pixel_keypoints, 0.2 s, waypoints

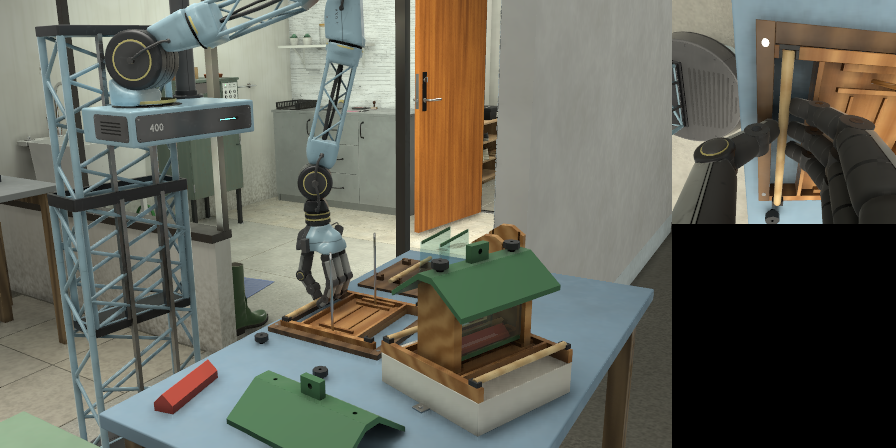R -30 170 1645, 7 97 22, 83 7 -55, 5, tips 0 -17 175, 30 13 178, 0 12 178, -30 12 177. Base. Camera 609, -3 -97 -25

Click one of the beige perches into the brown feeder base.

R483532500481603501492605499t500499500i500501500m500501500r500501500 B500500500
